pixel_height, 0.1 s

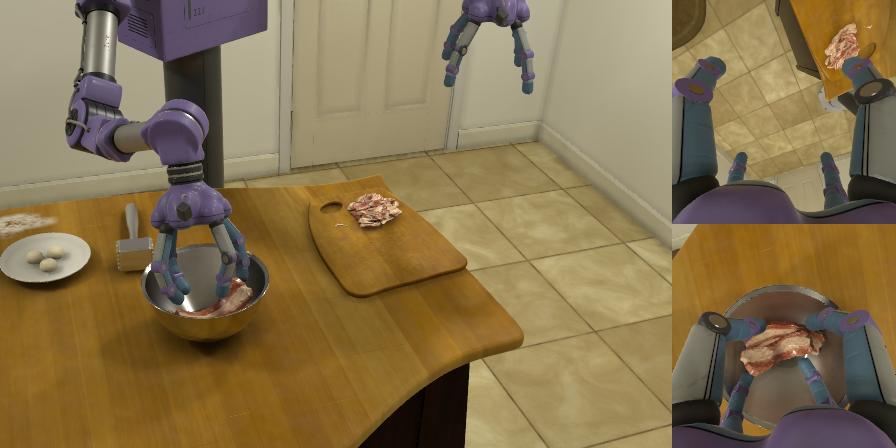R -187 879 1172, 17 90 -40, -74 38 55, 75, tips 0 -47 179, 54 0 179, 0 47 179, -92 0 179. L 345 660 1670, -2 100 -3, -76 -3 -65, 195, tips 0 110 179, 110 0 179, 0 -110 179, -110 0 179. Camera 982, 3 53 84, 100 -5 0

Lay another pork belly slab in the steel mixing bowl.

R201285104500500500501t500500500i501500500m500500500r499500501 L485068323
